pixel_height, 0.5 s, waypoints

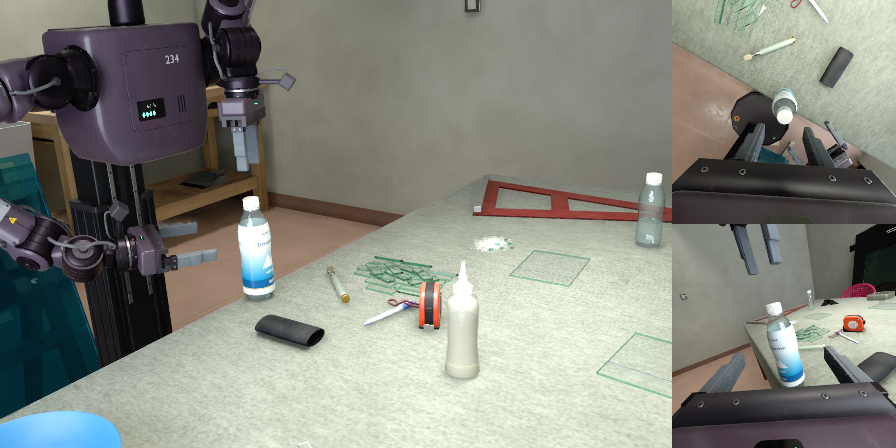R -275 409 1168, 88 6 47, 46 15 -88, 110. L -179 273 1226, 0 100 0, -21 0 -98, 52. Camera 552, -2 32 95, 100 5 0

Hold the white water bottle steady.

R203242136488501486500 L247160277500524500500
